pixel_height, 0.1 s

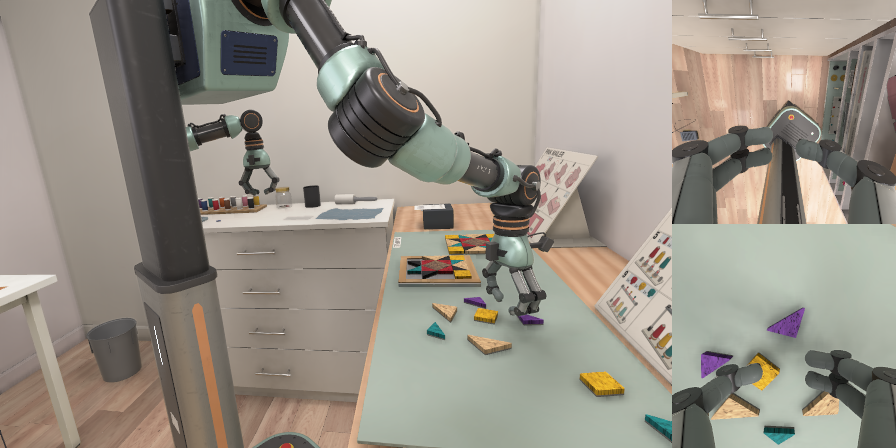R 298 349 661, 0 100 0, 22 0 -98, 40, tips 0 -29 129, 12 28 131, -12 28 131. L -263 180 1239, 1 100 0, 97 -1 -23, 22, tips 0 20 130, 12 -19 131, -12 -19 130. Base. Camera 390, -2 24 97, 100 8 0

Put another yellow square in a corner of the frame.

R529319041500507500500t500500500i500500500m500500500 L260194211500500500501i500500500m500500500 B500500500
